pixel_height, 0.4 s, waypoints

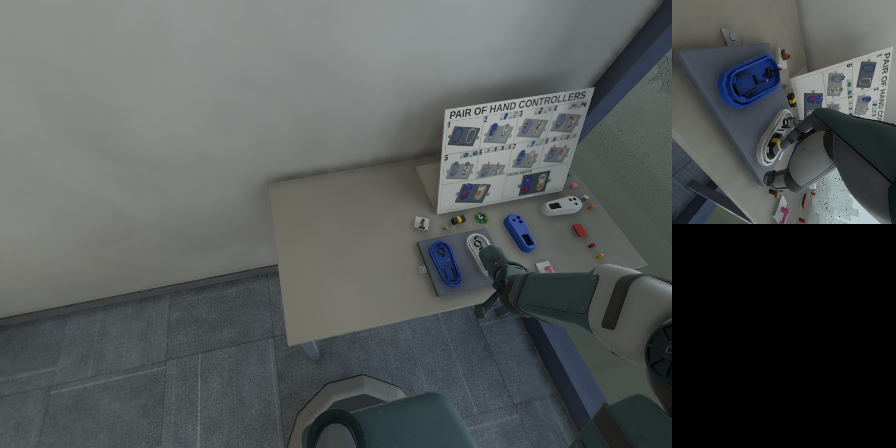R 409 710 270, 54 84 5, -20 7 98, 25, tips 15 19 125, 15 75 125, 6 43 74. Base. Head 77 60. Camera 763, 0 87 50, 100 0 0

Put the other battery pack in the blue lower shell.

R500267070500500500499t500500500i500500501m500500499 B500500500
